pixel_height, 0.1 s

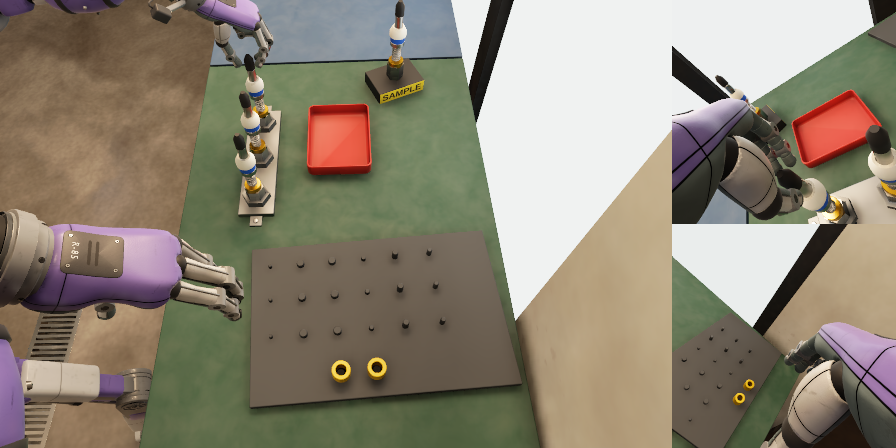R -175 424 175, 0 100 0, 98 0 18, 96, tips 15 -12 123, 21 106 124, 4 106 125, -13 107 122. L -189 617 726, 1 100 0, -99 1 -14, 23, tips 15 -28 125, 24 -66 125, 6 -66 125, -10 -40 66. Base. Camera 806, -3 86 51, 100 4 0

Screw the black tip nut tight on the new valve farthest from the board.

L247059188500500500493t500494500i500505500m500505500r500500500 B500500500
